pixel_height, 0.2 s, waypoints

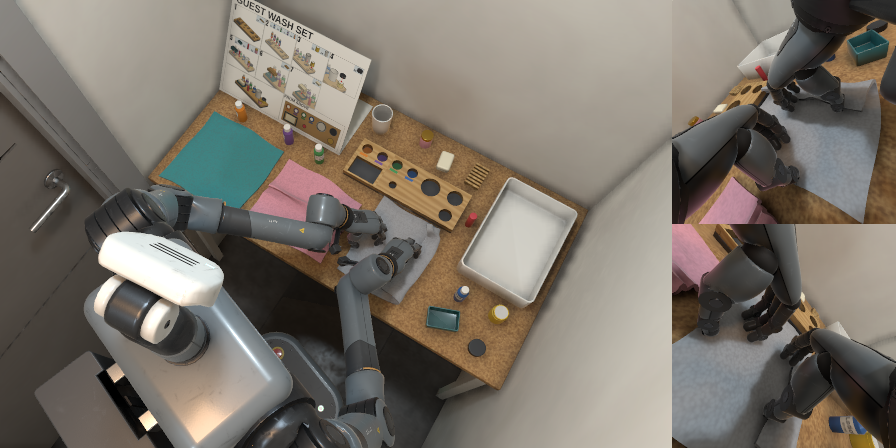R 159 1386 425, 19 98 -8, 53 -3 85, 70, tips 17 4 124, 27 90 125, 6 90 125, -16 90 121. L 82 1389 485, 4 99 -13, -96 0 -28, 36, tips 17 -20 124, 26 -73 124, 6 -73 125, -15 -73 121. Base. Camera 1408, 0 93 36, 100 0 0

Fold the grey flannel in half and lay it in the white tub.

R400264021500500500501t500500500i500500500m500500500r500500500 L365242016499500501498t500498499i500500500m500499500r500499500 B500500500
